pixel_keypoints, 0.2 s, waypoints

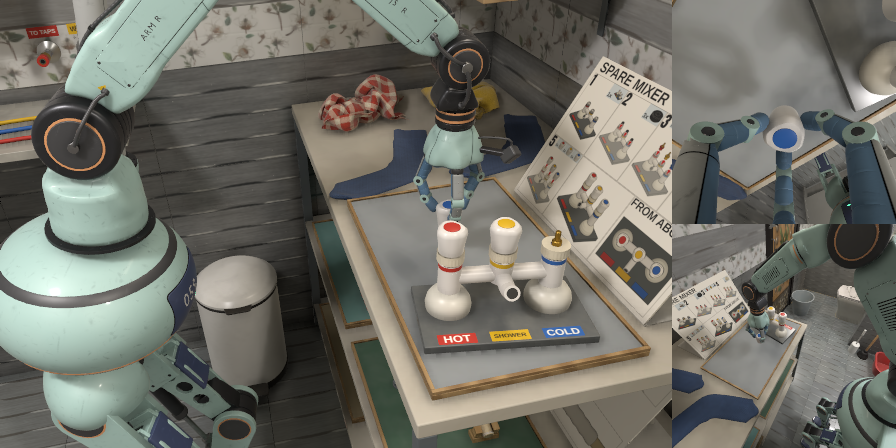R 189 -28 1002, 5 83 55, -85 32 -41, 37, tips 0 -25 146, 24 13 146, -23 13 147. Base. Camera 645, -6 -84 -54

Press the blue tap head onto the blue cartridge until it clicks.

R640359451644457452625469457t500506498i492496497m509495497
